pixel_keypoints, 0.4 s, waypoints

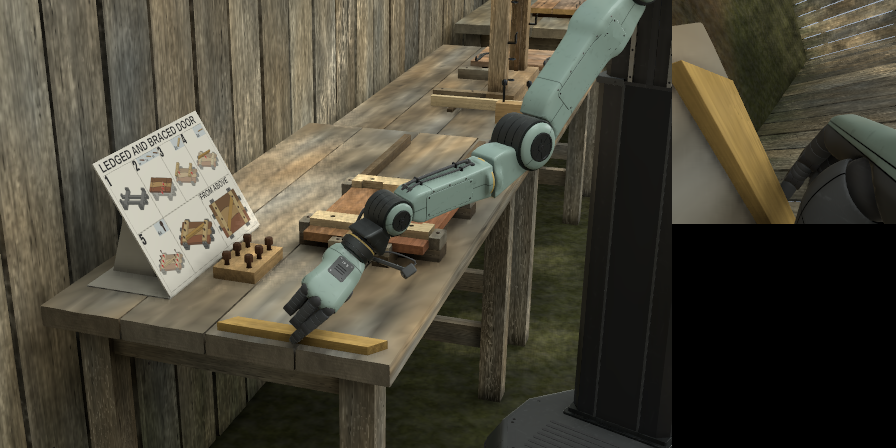R -61 190 1872, -55 68 48, -36 33 -87, 17, tips 19 31 149, 20 82 150, 8 52 89, -13 49 80. Base. Camera 870, -1 -93 -36

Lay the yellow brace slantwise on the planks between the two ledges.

R502589499467650496464657503t502526492i504475493m500500493r500500494 B500500500
